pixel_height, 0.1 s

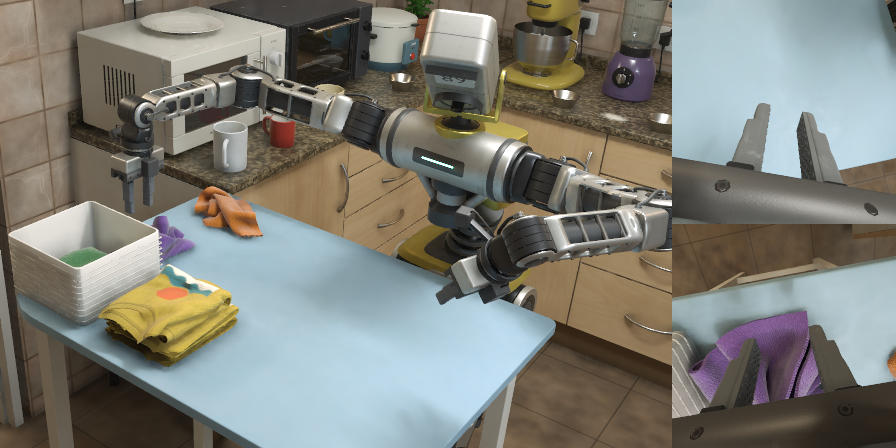R -376 832 1667, -2 100 -2, 54 3 84, 44. L 229 716 1173, -36 77 53, 83 0 56, 26. Base. Camera 906, 3 46 89, 100 -6 0

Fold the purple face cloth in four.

R138209059500503500500 L451293189 B500500500
